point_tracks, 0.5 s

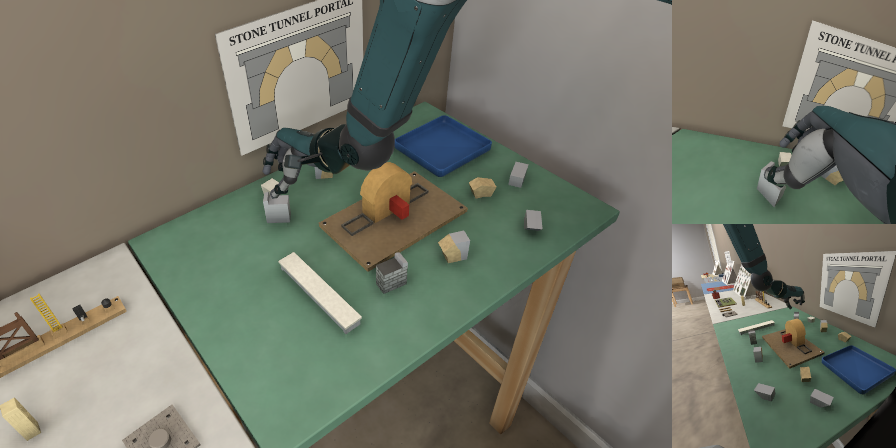R -109 -76 905, -49 61 62, -33 -79 52, 23, tips 15 21 125, 15 73 125, 7 44 75. Base. Camera 655, -5 -73 -69
0: (303.3, 127.6, 0.830)
1: (274.5, 187.9, 0.894)
2: (267.9, 169.2, 0.916)
3: (0.015, 0.021, 0.125)
4: (0.015, 0.073, 0.125)
5: (0.007, 0.044, 0.075)
base: (0.000, 0.000, 0.000)

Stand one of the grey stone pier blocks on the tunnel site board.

0: (325.1, 142.5, 0.858)
1: (273.0, 189.4, 0.898)
2: (274.9, 173.7, 0.929)
4: (0.015, 0.073, 0.126)
